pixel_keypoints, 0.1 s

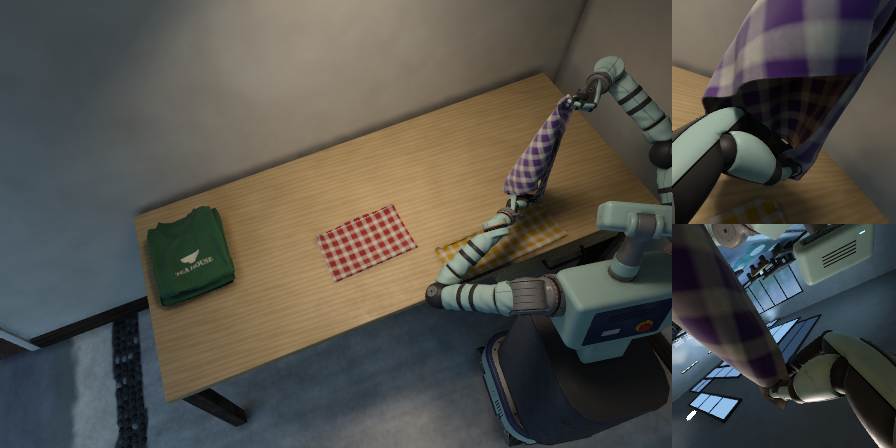R 640 -337 1320, -98 9 -19, 18 84 -51, 0, tips 12 36 105, 18 41 105, 2 42 107. L 676 -87 1636, 97 -9 21, 19 84 -51, 0, tips 13 -34 105, 18 -39 105, 3 -36 104. Base. Camera 2394, -9 -50 -86

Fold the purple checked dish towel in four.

R766314500727313500730321500t505533482i497481489m503485491 L663465500t504469484i497520488m501509494 B500500500
